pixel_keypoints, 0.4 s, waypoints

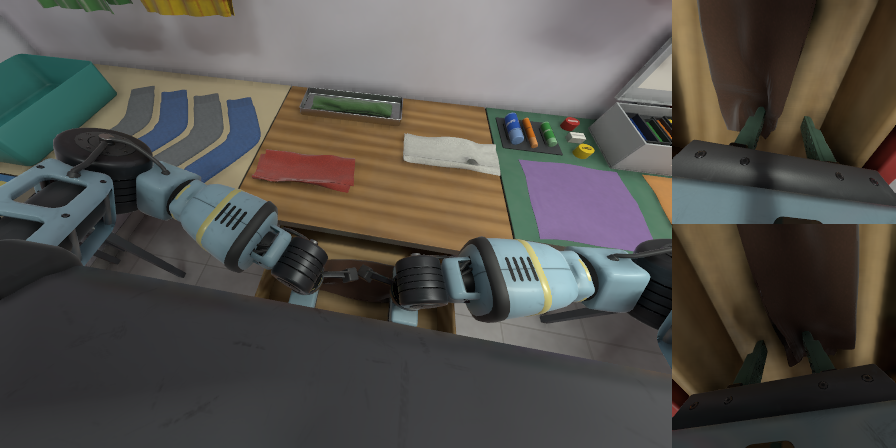R 138 186 539, 3 45 89, 20 -87 44, 50. L -56 162 551, 1 46 89, -19 87 -45, 50. Base. Head 10 60. Camera 1240, 0 -50 -87

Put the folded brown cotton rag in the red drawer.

R575586437558634436561583452 L470564441472615439479566455 B500500500
